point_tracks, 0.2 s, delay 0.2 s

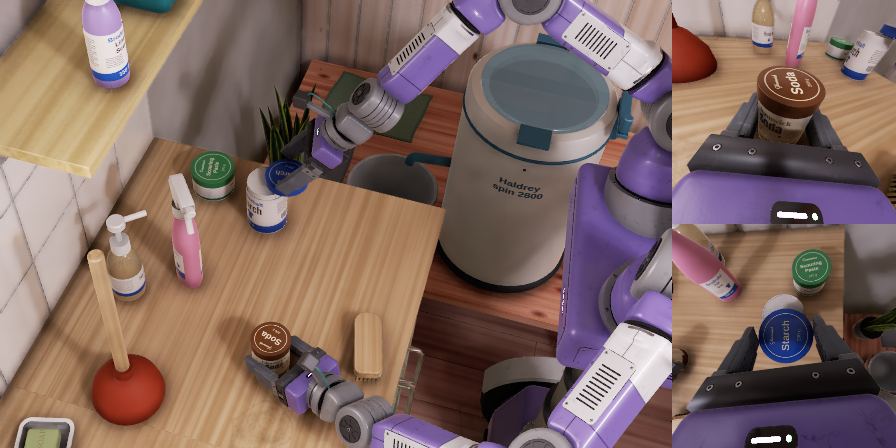R -85 -98 1648, -68 43 59, 6 -77 64, 77. L -111 212 1531, -70 -39 59, 70 -52 48, 62. Camera 1358, 5 -63 -77
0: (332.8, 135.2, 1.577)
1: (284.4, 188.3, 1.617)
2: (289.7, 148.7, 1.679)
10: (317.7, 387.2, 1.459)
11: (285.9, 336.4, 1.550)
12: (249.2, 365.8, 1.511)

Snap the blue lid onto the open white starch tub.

0: (313.2, 134.9, 1.579)
1: (265.6, 185.5, 1.623)
2: (270.9, 150.5, 1.678)
10: (317.6, 387.2, 1.459)
11: (283.1, 338.6, 1.547)
12: (251.9, 363.5, 1.514)
